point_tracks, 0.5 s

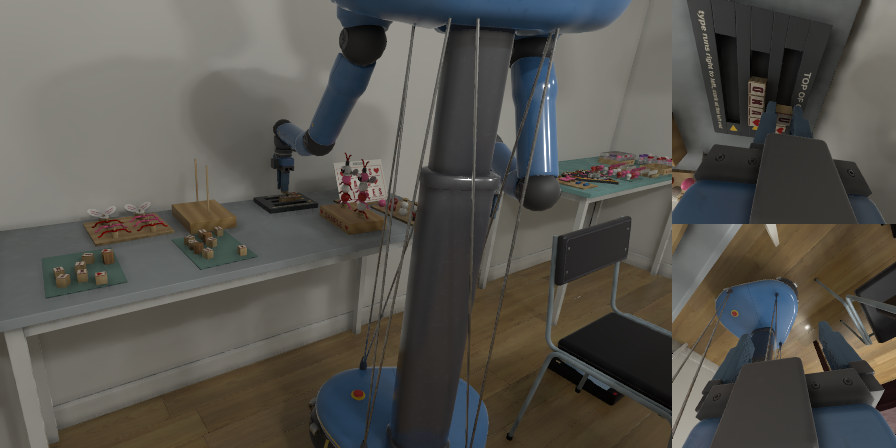R 456 -33 1411, -6 94 34, 99 3 10, 94. L -208 -144 1708, -5 94 34, -52 -31 79, 23. Base. Camera 512, 6 -94 -34
0: (482.5, 176.6, 1.370)
1: (459.0, 212.2, 1.405)
2: (492.9, 213.3, 1.416)
10: (282.4, 155.7, 1.667)
11: (279.6, 184.8, 1.725)
12: (284.3, 187.5, 1.691)
base: (0.000, 0.000, 0.000)

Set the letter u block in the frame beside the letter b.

0: (482.5, 176.6, 1.370)
1: (459.0, 212.2, 1.405)
2: (493.0, 213.3, 1.417)
10: (282.9, 162.2, 1.676)
11: (280.4, 191.0, 1.731)
12: (284.5, 193.5, 1.702)
